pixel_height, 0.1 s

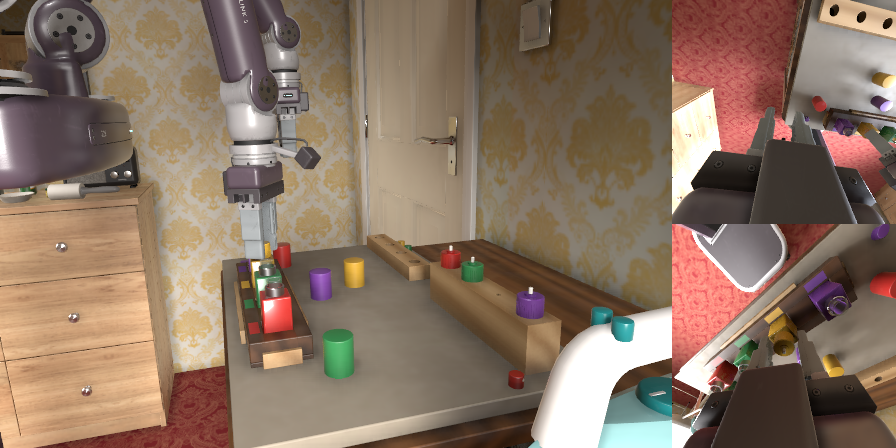R -119 184 688, 0 100 0, 25 0 97, 38. L -100 64 984, 1 100 1, 24 0 -97, 27. Base. Camera 291, -1 22 98, 100 4 0

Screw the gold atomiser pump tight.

R260246107500444500500 L287150227 B500500500
